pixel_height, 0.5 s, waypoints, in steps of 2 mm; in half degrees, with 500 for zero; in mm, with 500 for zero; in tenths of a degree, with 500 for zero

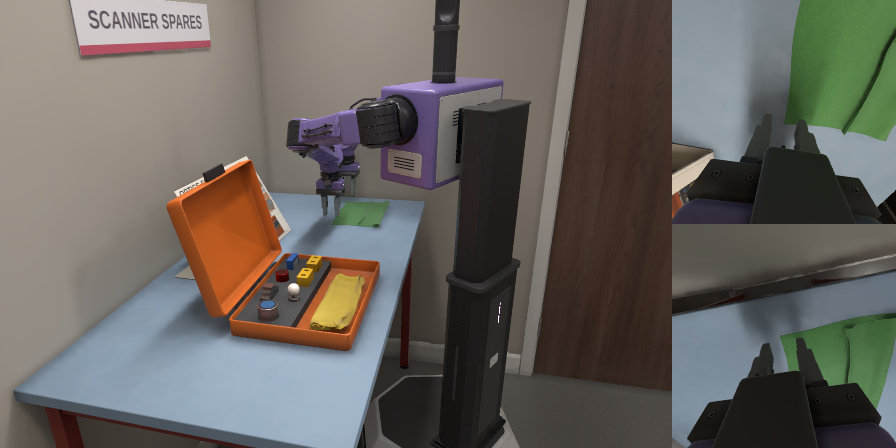R 32 609 1932, 0 100 0, 97 0 -26, 35. L -32 610 1694, 0 100 -1, 97 0 -26, 35. Base. Camera 1453, -1 36 93, 100 2 0

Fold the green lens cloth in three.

R347199406500501500500 L334219406501500499500 B500500500
